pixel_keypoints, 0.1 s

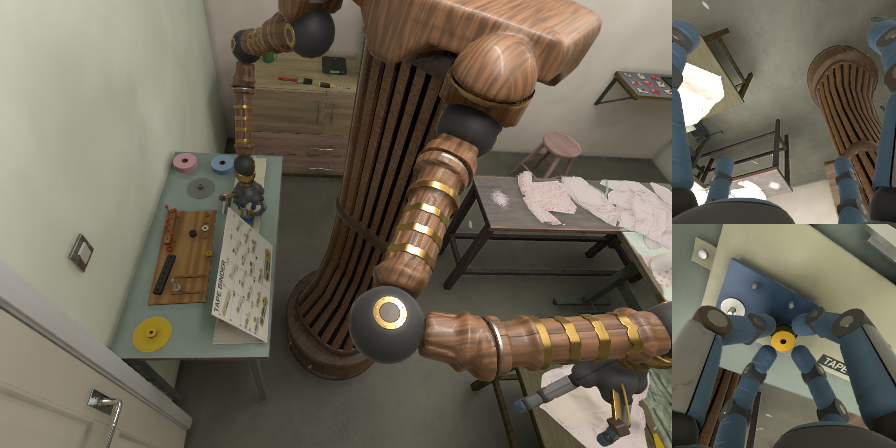R -379 -56 1621, -10 60 79, 24 -76 61, 32, tips 0 -25 178, 25 0 179, 0 26 179, -26 0 179. L 461 321 742, -10 60 79, -90 28 -32, 195, tips 0 110 179, 110 0 179, 0 -110 179, -110 0 179. Base. Camera 1339, 10 -60 -79

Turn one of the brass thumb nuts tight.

R412453499413485502415475497t500504500i495500500m500496500r505500500 L763708499 B500500500
